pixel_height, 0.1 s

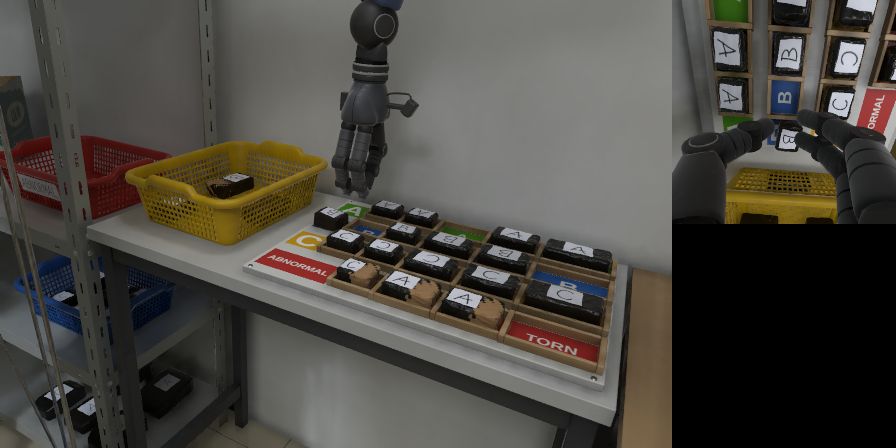R 61 297 891, 0 100 0, -48 0 -88, 24, tips 0 -23 175, 15 24 176, -15 24 177. Base. Camera 398, 2 39 92, 100 -5 0

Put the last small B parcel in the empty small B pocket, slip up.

R367188091500501500502t500498502i500501502m500499501 B500500500
